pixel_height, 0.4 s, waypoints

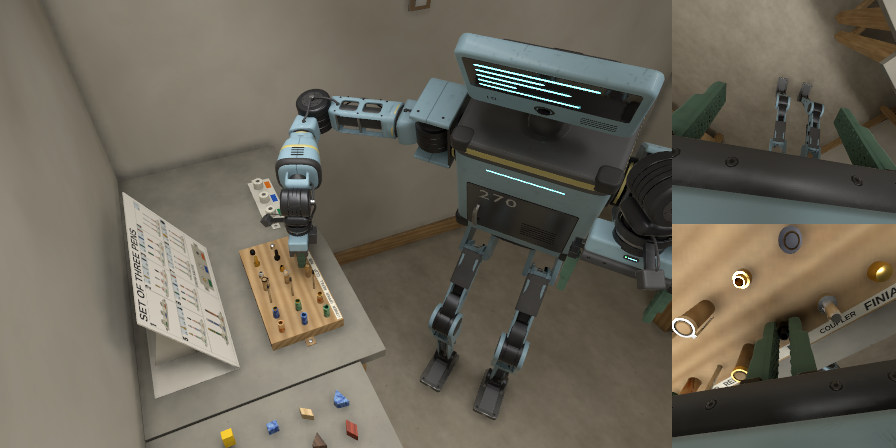R -113 944 866, 0 100 0, -1 0 100, 12. L 395 576 445, 0 100 0, -85 0 53, 110. Base. Camera 988, -1 68 73, 100 2 0

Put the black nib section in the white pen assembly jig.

R301254065500500500488 L604296412 B500500500
